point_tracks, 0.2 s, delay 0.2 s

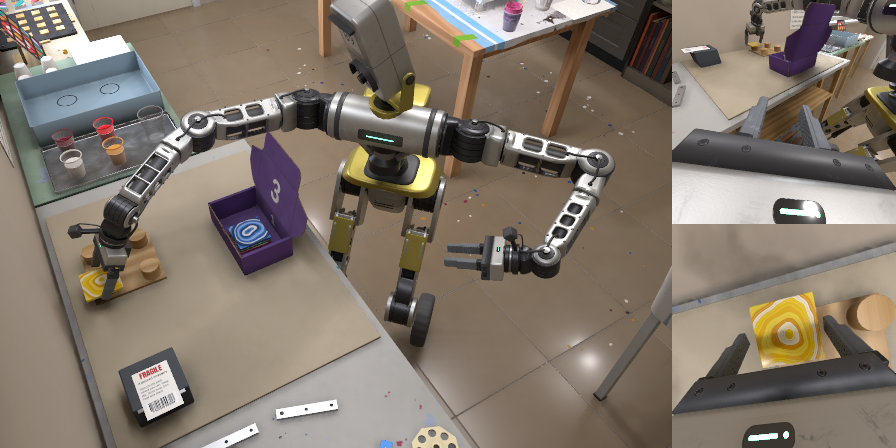R -576 133 1431, -41 77 48, -48 -63 61, 104. L 269 72 1362, -95 -5 32, 29 -55 78, 44. Base. Camera 1196, 0 -69 -72
0: (111.3, 240.1, 1.373)
1: (106.1, 295.1, 1.393)
2: (94.5, 260.1, 1.468)
10: (503.5, 257.5, 1.323)
11: (452.0, 246.0, 1.387)
12: (448.1, 262.2, 1.337)
base: (0.000, 0.000, 0.000)

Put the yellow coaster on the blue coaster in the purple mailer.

0: (111.9, 241.4, 1.376)
1: (106.7, 296.3, 1.396)
2: (95.1, 261.4, 1.472)
10: (503.5, 257.5, 1.323)
11: (452.0, 246.0, 1.387)
12: (448.2, 262.2, 1.337)
